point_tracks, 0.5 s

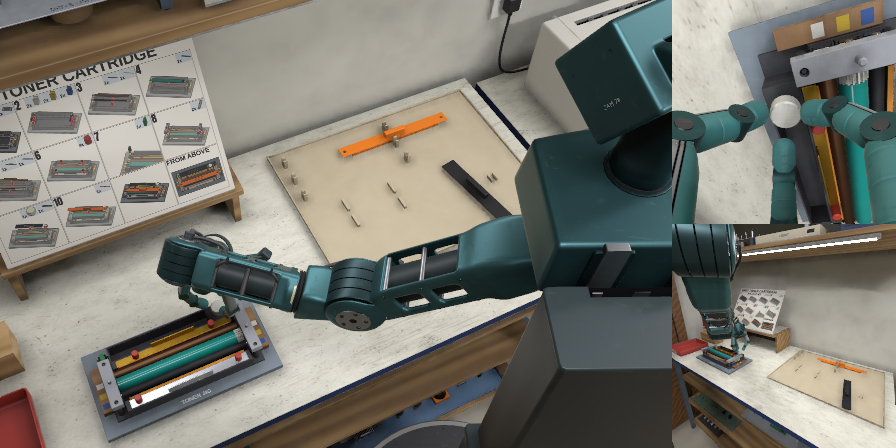R -214 136 1347, -4 58 81, -32 76 -56, 27, tips 0 -22 152, 20 11 152, -19 11 152. Base. Camera 1252, 3 -60 -80
0: (208.5, 262.9, 1.250)
1: (220.4, 288.6, 1.361)
2: (209.6, 310.3, 1.334)
3: (0.000, -0.022, 0.152)
4: (0.020, 0.011, 0.152)
5: (-0.019, 0.011, 0.152)
base: (0.000, 0.000, 0.000)

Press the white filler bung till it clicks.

0: (208.5, 262.9, 1.249)
1: (219.9, 289.7, 1.358)
2: (210.1, 309.3, 1.334)
3: (0.000, -0.020, 0.152)
4: (0.018, 0.011, 0.152)
5: (-0.016, 0.010, 0.152)
